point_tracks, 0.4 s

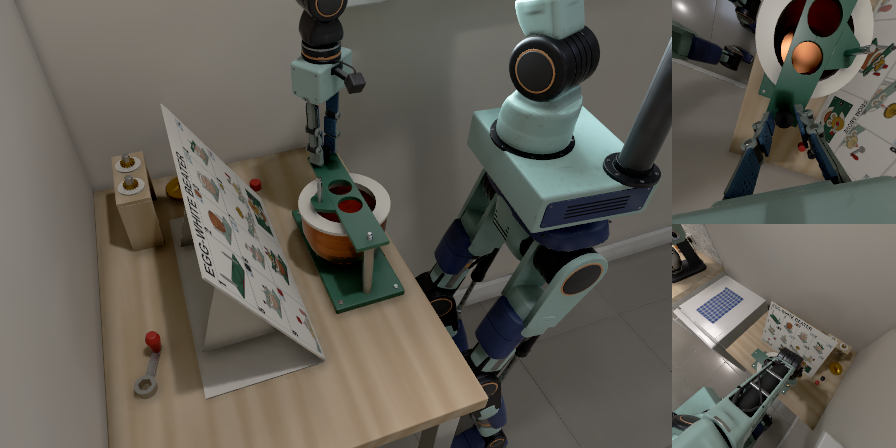R -23 -141 1002, 0 72 69, -55 58 -60, 34. Base. Camera 758, 0 -72 -69
0: (321.4, 88.6, 0.919)
1: (330.9, 139.6, 1.018)
2: (314.4, 154.0, 0.986)
base: (0.000, 0.000, 0.000)

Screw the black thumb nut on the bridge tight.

0: (321.2, 88.8, 0.918)
1: (319.7, 138.6, 1.020)
2: (325.3, 155.5, 0.982)
